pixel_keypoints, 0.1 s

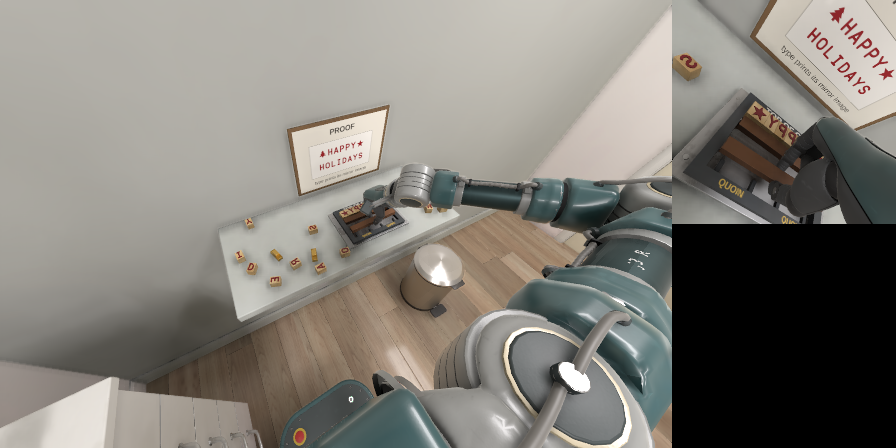R 110 -18 662, 6 63 78, -46 -67 58, 4, tips 15 33 124, 16 60 125, 7 45 63, -10 43 56, -22 42 51. Camera 1380, 0 -64 -77

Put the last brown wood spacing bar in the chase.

R539445504537493507535488499t501512497i502490496m500500500r500500500l500500500
